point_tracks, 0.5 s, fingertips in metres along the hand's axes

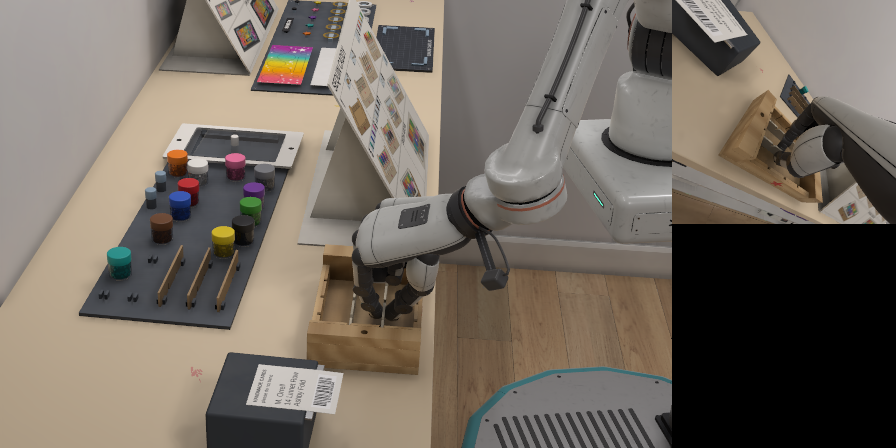R 65 111 1490, -9 67 73, -98 -20 7, 0, tips 21 57 176, 24 76 178, 9 64 89, -14 60 80, -31 60 72. Base. Camera 859, 2 -87 -49
0: (395.2, 247.4, 1.402)
1: (391.3, 308.2, 1.489)
2: (376.6, 305.1, 1.491)
3 thumb: (0.021, 0.057, 0.176)
4 index: (0.024, 0.076, 0.178)
5 middle: (0.009, 0.064, 0.089)
6 ring: (-0.014, 0.060, 0.080)
7 little: (-0.031, 0.060, 0.072)
base: (0.000, 0.000, 0.000)

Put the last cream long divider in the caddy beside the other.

0: (394.3, 232.0, 1.392)
1: (390.6, 294.2, 1.480)
2: (375.4, 291.0, 1.481)
3 thumb: (0.021, 0.052, 0.176)
4 index: (0.022, 0.082, 0.178)
5 middle: (0.009, 0.062, 0.089)
6 ring: (-0.014, 0.061, 0.079)
